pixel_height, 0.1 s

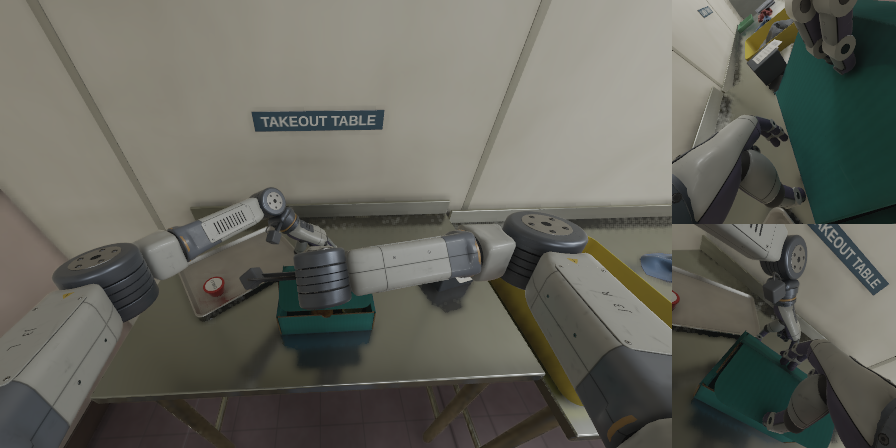R -39 449 342, -1 99 12, -5 -12 99, 70, tips 15 4 124, 24 90 125, 6 89 125, -10 40 66, -21 39 60. L -61 549 494, 1 100 -7, -99 0 -14, 70, tips 15 -4 125, 24 -90 125, 6 -89 125, -10 -40 66, -22 -39 60. Camera 615, 0 63 77, 100 0 0

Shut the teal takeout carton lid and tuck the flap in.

R317286157505500500501t500500500i500500500m500500500r500500500l500500500 L314263065500502500501t500500500m500500500r500500500l500500500
